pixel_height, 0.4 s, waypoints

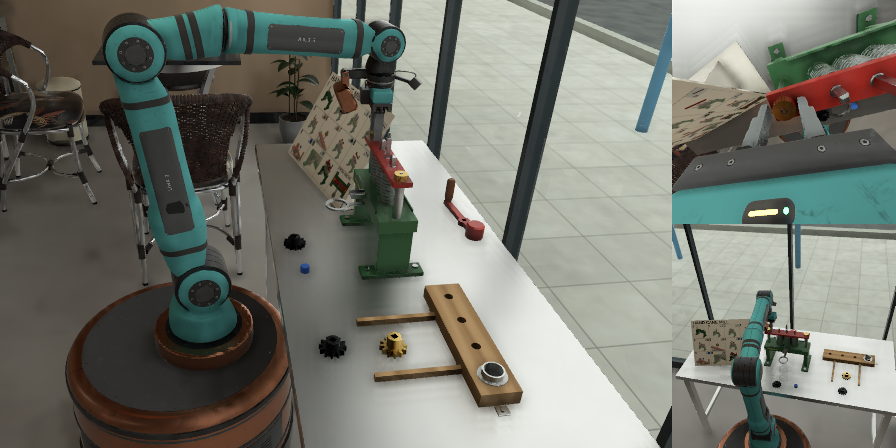R 126 552 1416, 0 100 0, 10 0 -99, 38. Base. Camera 810, 2 50 87, 100 -5 0

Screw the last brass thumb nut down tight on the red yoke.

R375132257500582500477
